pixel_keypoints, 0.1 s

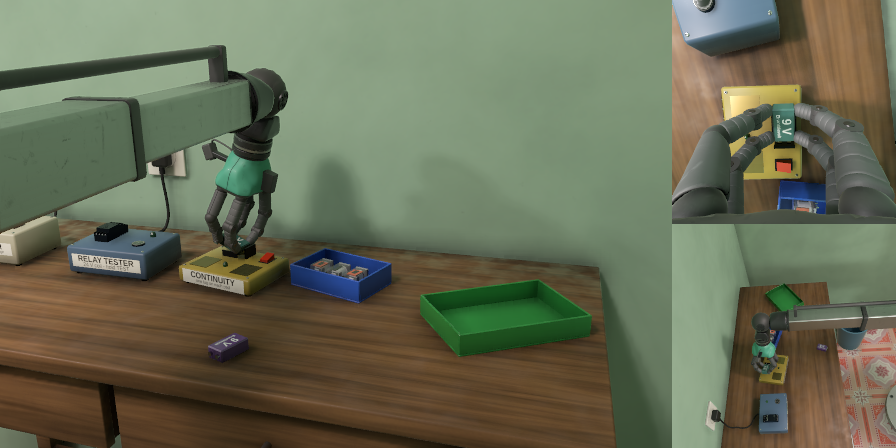R -166 22 1103, -23 87 43, 50 -27 82, 21, tips 19 -19 146, 18 19 146, -18 19 146, -18 -19 146. Camera 411, -2 -95 -30

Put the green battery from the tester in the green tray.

R411416499393519505403512494t500507498i500490497m500488496r500512496
